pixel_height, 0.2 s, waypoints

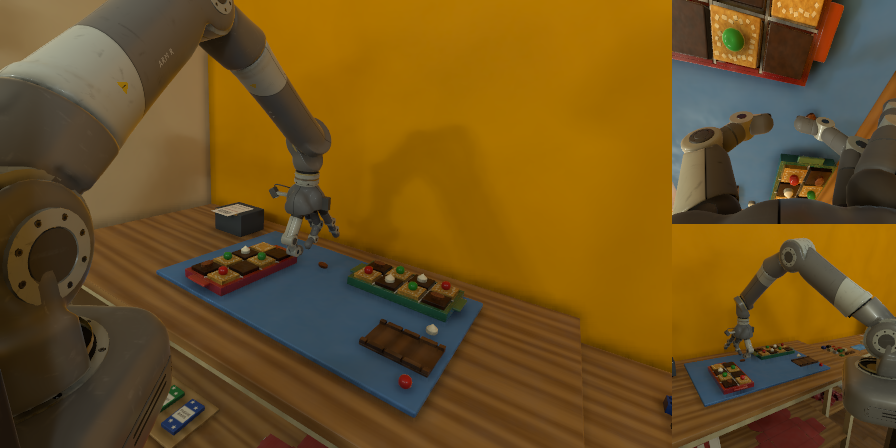R -52 365 864, 1 100 3, 44 -3 90, 25, tips 0 -26 158, 30 125 157, 0 23 160, -30 124 157. Base. Camera 437, 3 32 95, 100 -9 0

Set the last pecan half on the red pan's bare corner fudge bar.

R315250063499521500501t500500500i500499501m500500500r500499501 B500500500
